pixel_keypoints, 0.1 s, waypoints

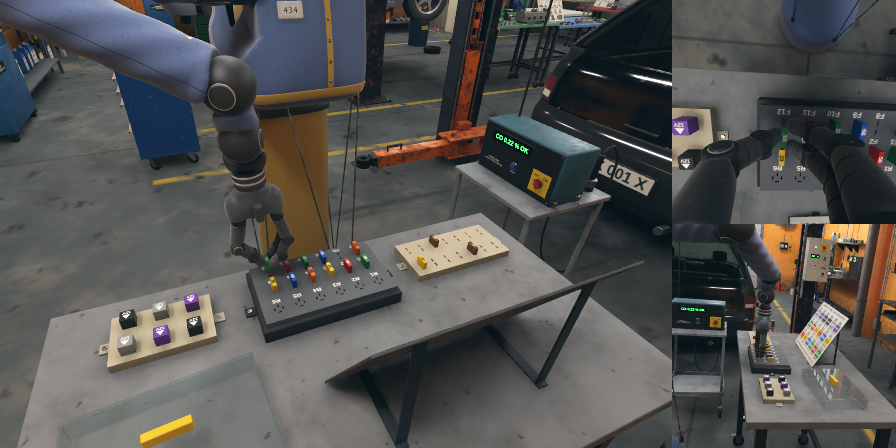R -149 69 819, 6 81 58, 93 -26 27, 2, tips 0 -13 176, 15 12 177, -15 12 177. Base. Camera 620, 0 -82 -57

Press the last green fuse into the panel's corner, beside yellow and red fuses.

R420483507426553509433550507t500527485i500479490m500479490 B500500500
